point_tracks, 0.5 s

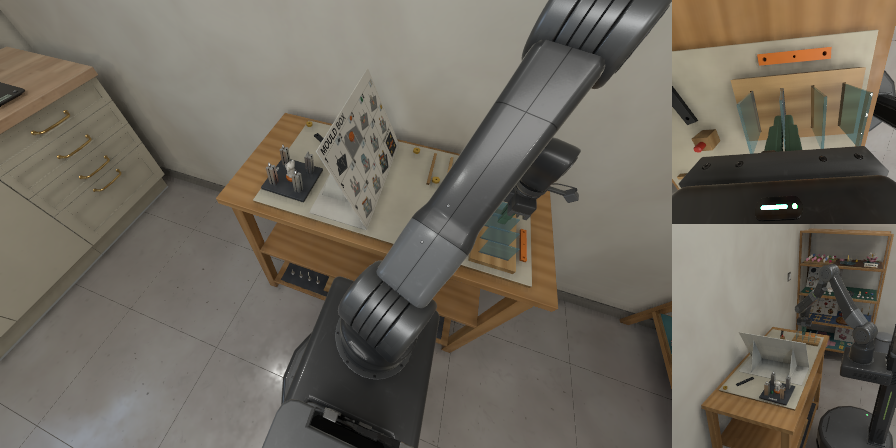R 479 -16 800, 0 57 82, -35 77 -53, 3. Base. Camera 728, 0 -57 -82
0: (525.9, 189.4, 0.701)
1: (502.4, 214.3, 0.806)
2: (502.1, 220.4, 0.794)
base: (0.000, 0.000, 0.000)

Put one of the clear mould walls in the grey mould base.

0: (530.0, 179.5, 0.675)
1: (505.1, 207.0, 0.780)
2: (504.9, 212.3, 0.769)
